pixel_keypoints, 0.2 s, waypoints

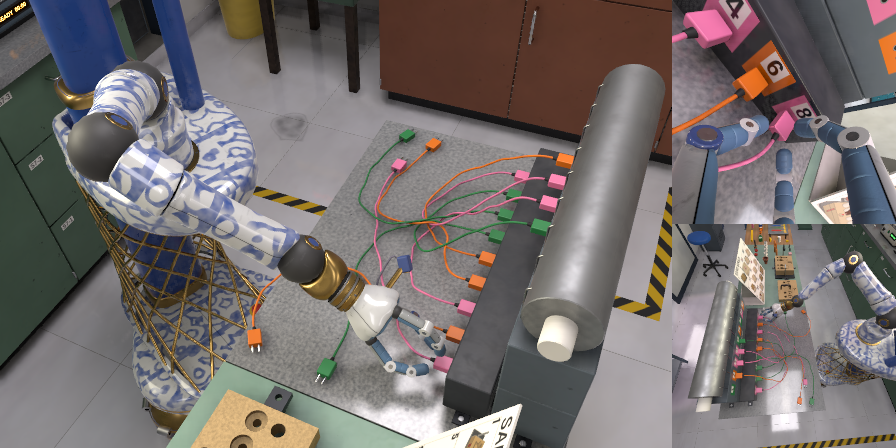R 148 201 1031, 80 59 9, -19 40 -89, 32, tips 0 -26 147, 17 10 145, -23 13 147. Base. Camera 1754, -6 -68 -73

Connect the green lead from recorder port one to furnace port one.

R510597497573641507573670502t500500500i503501501m501499500 B500500500
